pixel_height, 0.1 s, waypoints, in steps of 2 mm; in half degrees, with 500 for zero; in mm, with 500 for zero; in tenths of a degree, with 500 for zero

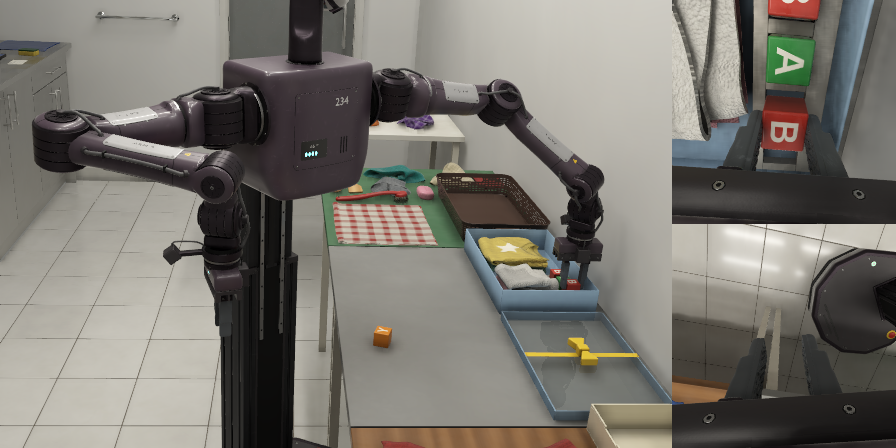R -175 694 1249, 0 100 0, -32 0 95, 30. L 644 854 1820, 0 100 0, 100 0 6, 34. Base. Camera 1705, 2 37 93, 100 -4 0

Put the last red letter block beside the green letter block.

R222323506499499499500 L571283425500499500494 B500500500
